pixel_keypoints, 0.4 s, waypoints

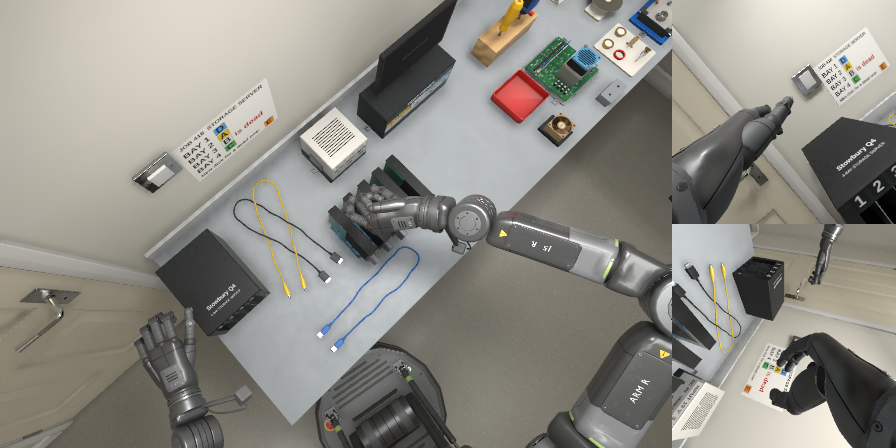R 60 -55 795, -46 -57 68, -82 56 -8, 33, tips 15 23 124, 24 71 126, 6 71 125, -10 40 66, -21 39 59. L -324 216 809, -30 -38 88, 36 81 47, 0, tips 65 -96 80, 23 -80 105, 5 -84 111, -13 -78 106, -32 -69 91. Base. Camera 1069, 0 -23 -97

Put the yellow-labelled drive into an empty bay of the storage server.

R552534607535498626516522621t500500500r500500500l500500500 L340715501t500500500i500500500m500501500r500501500l500500500 B500500500
